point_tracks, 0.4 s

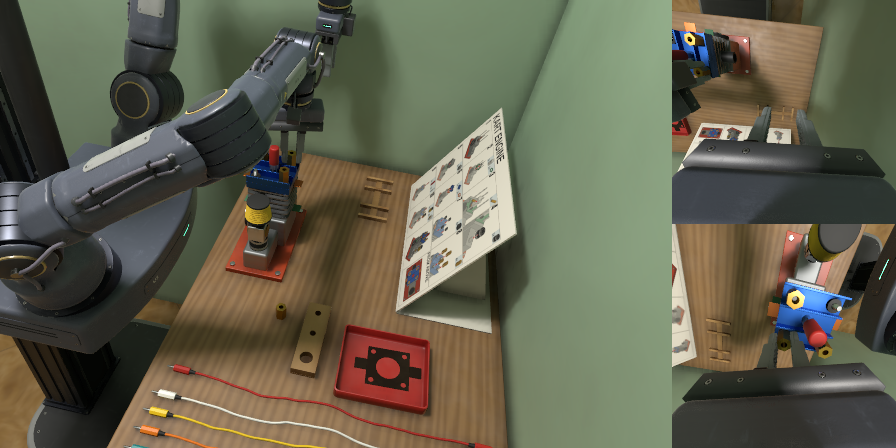R -90 -139 1033, -10 73 68, -99 1 -16, 17. L -17 -338 1085, -10 73 67, 18 -65 74, 36. Base. Camera 1623, 10 -73 -68
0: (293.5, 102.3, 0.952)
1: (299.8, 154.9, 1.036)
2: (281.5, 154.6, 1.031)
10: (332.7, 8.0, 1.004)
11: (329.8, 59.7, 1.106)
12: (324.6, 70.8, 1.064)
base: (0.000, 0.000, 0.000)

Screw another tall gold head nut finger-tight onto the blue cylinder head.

0: (294.3, 101.9, 0.953)
1: (294.7, 156.7, 1.029)
2: (287.9, 152.1, 1.038)
10: (332.6, 8.1, 1.005)
11: (329.7, 59.7, 1.106)
12: (324.6, 70.8, 1.065)
